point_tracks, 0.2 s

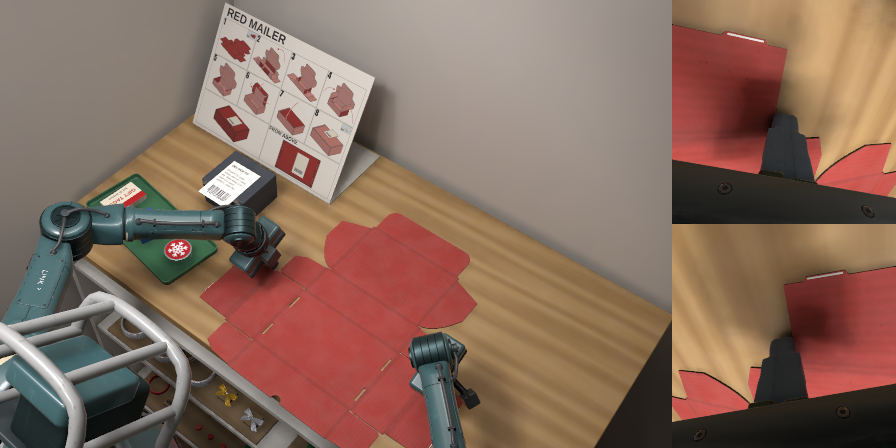R 200 287 1522, 21 37 91, -58 79 -19, 0. L -133 80 1690, 22 37 90, 58 -79 18, 0. Base. Camera 2141, 1 -64 -76
0: (435.8, 363.7, 1.413)
1: (445.3, 372.8, 1.524)
2: (439.4, 381.7, 1.520)
10: (252.7, 241.6, 1.582)
11: (273.5, 257.9, 1.692)
12: (267.7, 265.6, 1.688)
base: (0.000, 0.000, 0.000)

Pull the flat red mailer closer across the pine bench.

0: (434.6, 366.3, 1.403)
1: (443.9, 376.1, 1.513)
2: (437.8, 385.2, 1.509)
10: (250.6, 242.8, 1.569)
11: (271.7, 259.1, 1.680)
12: (265.8, 267.0, 1.676)
